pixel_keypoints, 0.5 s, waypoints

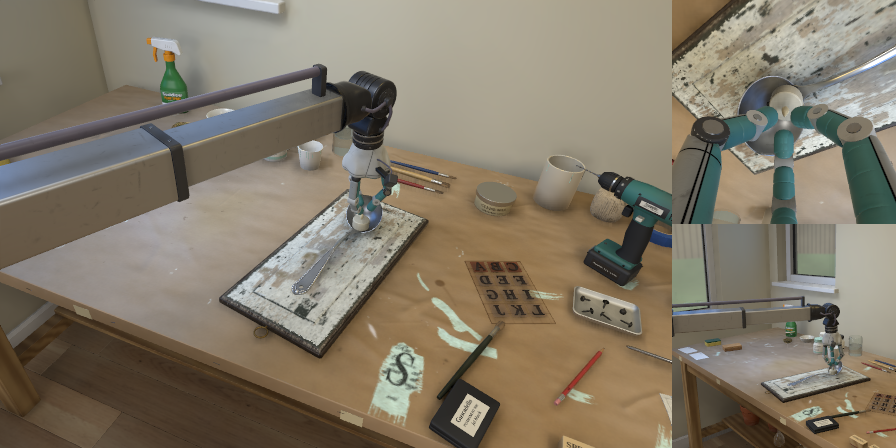R 59 -41 987, -1 77 63, -100 -4 3, 14, tips 0 -15 147, 13 8 147, -13 7 147. Camera 1439, 7 -80 -60

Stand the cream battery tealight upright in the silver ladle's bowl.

R535341447540423451521421451t500500500i500500500m500500500
